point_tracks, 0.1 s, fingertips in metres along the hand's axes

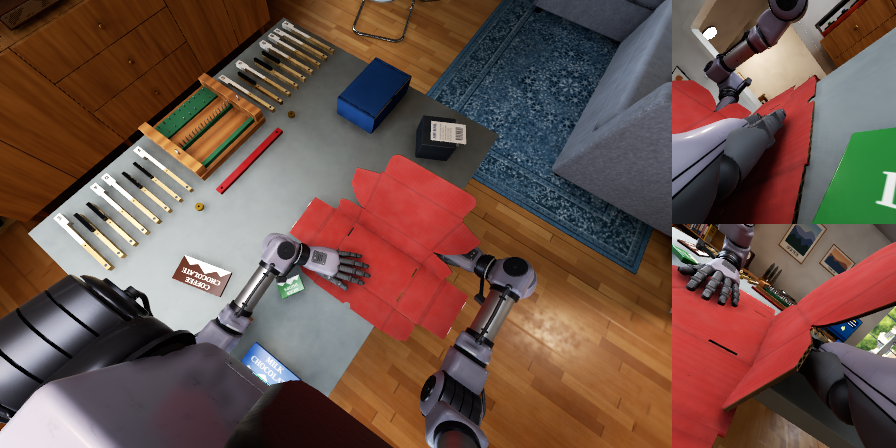R 300 92 774, -24 10 96, -71 -69 -11, 26, tips 49 106 75, 30 144 96, 5 150 106, -20 145 98, -44 122 85. L 3 157 800, 38 36 85, -89 -10 44, 29, tips 55 -104 75, 30 -141 98, 5 -154 101, -20 -146 96, -44 -123 85. Base. Camera 1523, 0 -32 -95
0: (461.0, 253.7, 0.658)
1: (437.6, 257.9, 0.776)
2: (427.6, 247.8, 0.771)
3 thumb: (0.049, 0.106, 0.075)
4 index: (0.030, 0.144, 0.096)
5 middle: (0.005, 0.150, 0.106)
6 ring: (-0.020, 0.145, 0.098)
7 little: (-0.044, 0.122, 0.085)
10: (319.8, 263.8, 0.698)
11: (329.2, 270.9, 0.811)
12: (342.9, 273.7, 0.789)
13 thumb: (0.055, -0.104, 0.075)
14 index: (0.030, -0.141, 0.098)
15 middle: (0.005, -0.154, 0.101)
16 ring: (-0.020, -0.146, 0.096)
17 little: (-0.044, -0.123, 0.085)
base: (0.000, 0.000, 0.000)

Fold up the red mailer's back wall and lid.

0: (452.6, 256.4, 0.652)
1: (431.0, 260.9, 0.771)
2: (420.0, 250.4, 0.766)
3 thumb: (0.058, 0.103, 0.074)
4 index: (0.031, 0.144, 0.097)
5 middle: (0.005, 0.153, 0.101)
6 ring: (-0.020, 0.145, 0.097)
10: (322.3, 264.5, 0.705)
11: (330.4, 272.2, 0.817)
12: (340.0, 274.3, 0.804)
14 index: (0.030, -0.139, 0.102)
15 middle: (0.005, -0.144, 0.112)
16 ring: (-0.019, -0.135, 0.107)
17 little: (-0.043, -0.120, 0.088)
